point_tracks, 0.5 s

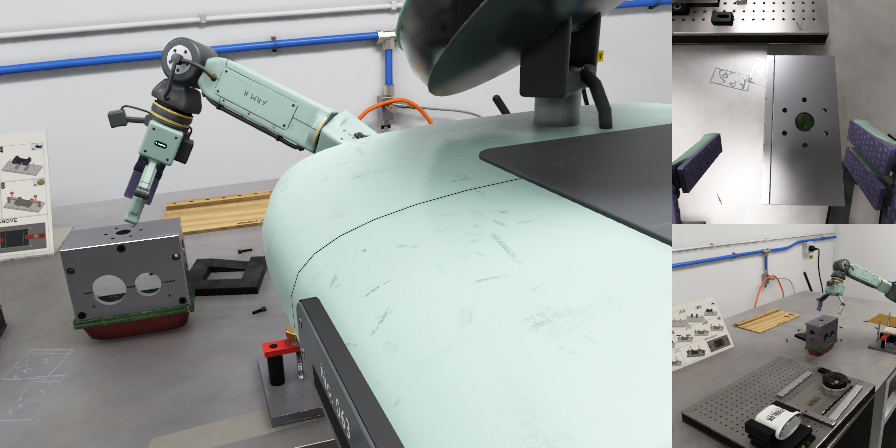R -321 -25 967, -42 89 20, -22 -31 92, 110. Base. Camera 516, -6 -94 -35
0: (160.8, 138.6, 0.943)
1: (129.9, 219.9, 0.907)
2: (137.0, 196.1, 1.027)
base: (0.000, 0.000, 0.000)

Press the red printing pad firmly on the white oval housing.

0: (149.4, 142.6, 0.956)
1: (117.2, 222.6, 0.921)
2: (126.5, 198.0, 1.042)
